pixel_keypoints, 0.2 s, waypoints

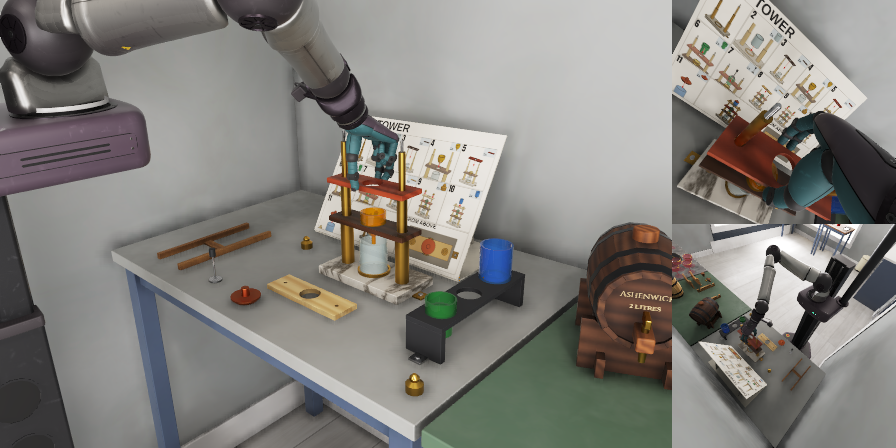R 64 -86 1115, 5 94 35, 71 -28 64, 58, tips 15 7 125, 23 80 126, 6 80 126, -10 43 56, -22 42 51. Base. Camera 526, -4 -93 -36

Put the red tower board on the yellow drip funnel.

R530326495514430489549414501t500490499i500514499m500514499r500500504l500498505
